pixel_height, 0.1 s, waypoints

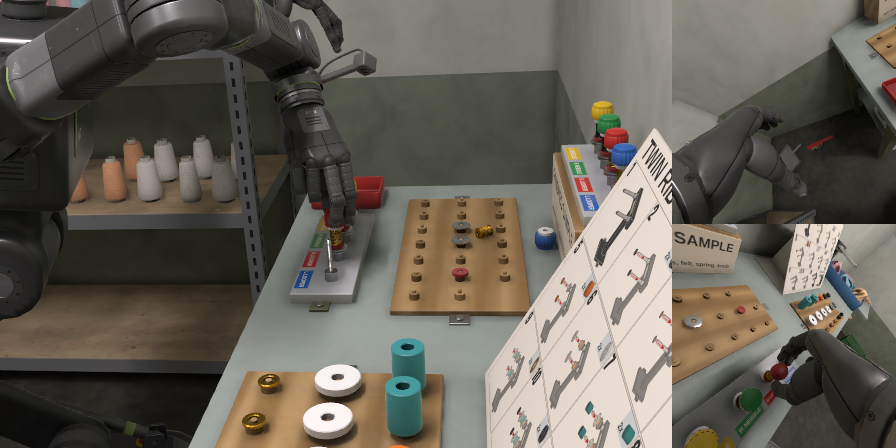R -33 424 1056, 1 100 -3, 30 -3 -95, 32, tips 15 24 124, 23 71 125, 7 71 125, -10 40 66, -22 39 60. L -79 312 1563, 0 100 0, -99 0 -12, 96, tips 15 12 123, 21 -106 124, 4 -106 125, -13 -107 122, -28 -104 102. Base. Camera 508, -3 39 92, 100 7 0

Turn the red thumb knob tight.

R333210083500438500501t500500500i500500500m500500500r500500500l500500500 L304048196500500500500 B500500500
